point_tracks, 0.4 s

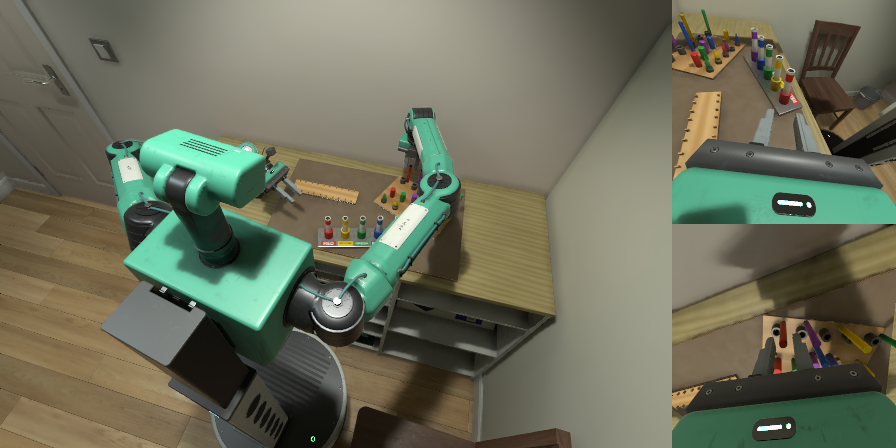R 278 -216 1325, 1 60 80, 91 32 -25, 26. L -140 -93 1205, 75 66 4, -56 66 -49, 30. Base. Camera 1044, -1 -60 -80
0: (415.5, 139.3, 1.229)
1: (404.2, 163.0, 1.331)
2: (416.1, 166.4, 1.319)
10: (266.7, 171.6, 1.200)
11: (289.0, 200.1, 1.193)
12: (298.1, 190.8, 1.217)
base: (0.000, 0.000, 0.000)

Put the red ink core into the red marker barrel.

0: (415.4, 139.2, 1.227)
1: (406.3, 163.5, 1.327)
2: (413.7, 165.7, 1.320)
10: (266.7, 171.5, 1.200)
11: (288.9, 200.1, 1.193)
12: (298.1, 190.8, 1.217)
